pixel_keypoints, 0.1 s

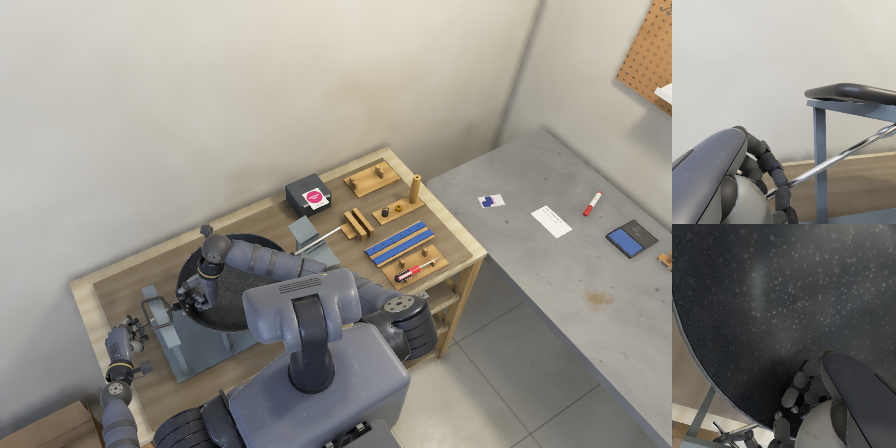R -409 208 1483, -82 54 15, 47 50 73, 5, tips 17 32 107, 19 60 108, 6 44 67, -10 42 58, -22 41 53. L -528 280 1515, 24 -21 95, 55 83 4, 0, tips 18 -39 105, 19 -53 107, 7 -45 63, -10 -43 56, -22 -41 51. Base. Camera 1478, 2 -62 -78

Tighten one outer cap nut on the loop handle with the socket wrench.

R382579501345614502349617499t500501500i500501500m500500506r500499507l501499506 L277670500310659498305646501t506475482i508527471m500500500r500500499l501501501 B500500500
